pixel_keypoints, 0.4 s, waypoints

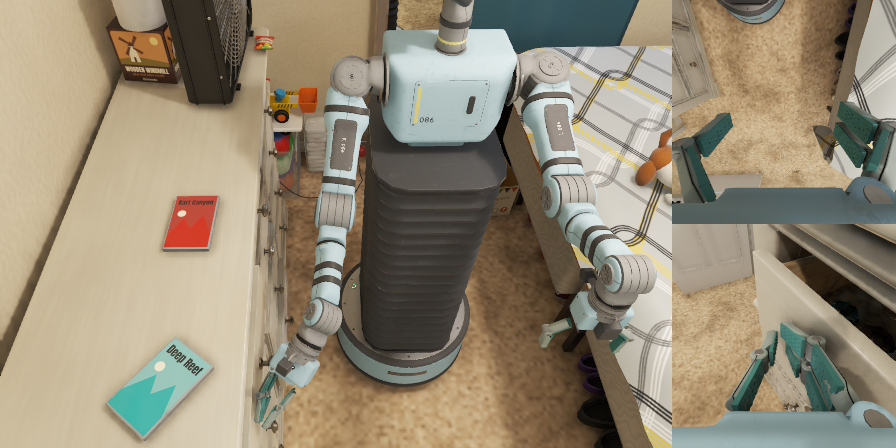R -145 385 1008, -51 86 1, -82 -50 27, 16. L 465 230 970, 1 65 76, 100 -1 0, 120. Camera 1087, -1 -65 -76

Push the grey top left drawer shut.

R447707500425792499409773501 L762627500
